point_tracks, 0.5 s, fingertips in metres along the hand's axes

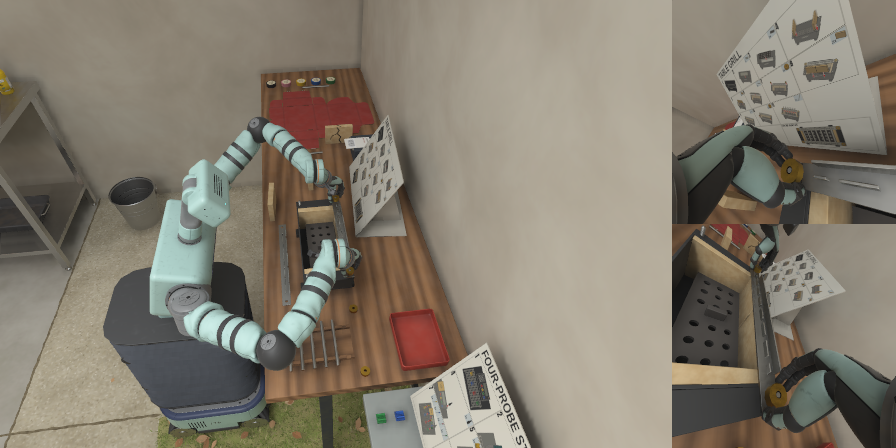R 43 143 1301, 1 71 71, 60 -57 57, 30, tips 13 18 104, 20 60 105, 5 60 105. L -3 -97 1539, 0 71 71, -59 57 -57, 30, tips 13 -18 104, 20 -60 105, 6 -61 105. Base. Camera 2026, 0 -70 -72
0: (349.4, 243.0, 1.217)
1: (344.1, 274.3, 1.287)
2: (353.3, 264.1, 1.315)
3 thumb: (0.013, 0.018, 0.104)
4 index: (0.020, 0.060, 0.105)
5 middle: (0.005, 0.060, 0.105)
10: (334.1, 170.4, 1.454)
11: (330.2, 200.2, 1.525)
12: (338.2, 192.9, 1.553)
13 thumb: (0.013, -0.018, 0.104)
14 index: (0.020, -0.060, 0.105)
15 middle: (0.006, -0.061, 0.105)
base: (0.000, 0.000, 0.000)

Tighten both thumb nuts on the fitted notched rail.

0: (349.9, 243.4, 1.216)
1: (346.7, 274.2, 1.288)
2: (351.3, 264.4, 1.315)
3 thumb: (0.013, 0.023, 0.104)
4 index: (0.020, 0.058, 0.104)
5 middle: (0.005, 0.057, 0.104)
10: (334.4, 170.4, 1.451)
11: (332.3, 199.8, 1.523)
12: (336.5, 192.6, 1.551)
13 thumb: (0.013, -0.023, 0.104)
14 index: (0.020, -0.059, 0.105)
15 middle: (0.005, -0.057, 0.105)
